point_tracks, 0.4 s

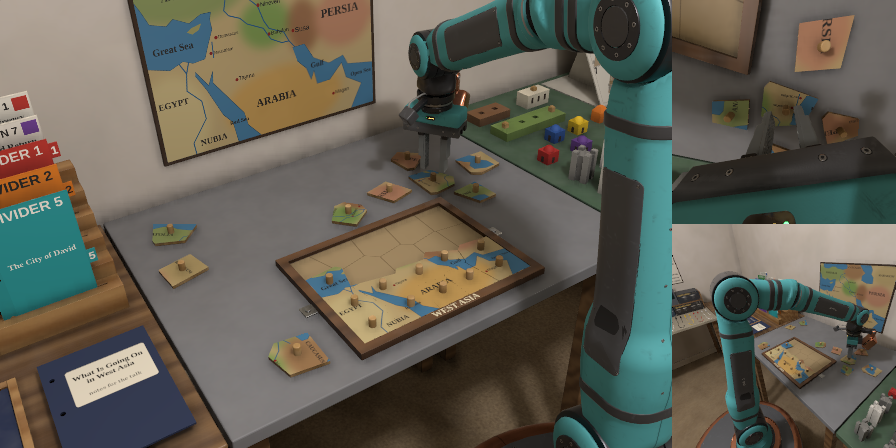R 192 -119 1350, 6 84 54, -88 -22 43, 28. Camera 702, -6 -83 -55
0: (434.4, 105.5, 1.285)
1: (444.7, 164.7, 1.340)
2: (421.5, 160.2, 1.361)

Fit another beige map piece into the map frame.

0: (434.8, 107.2, 1.288)
1: (445.2, 166.1, 1.344)
2: (422.1, 161.5, 1.365)
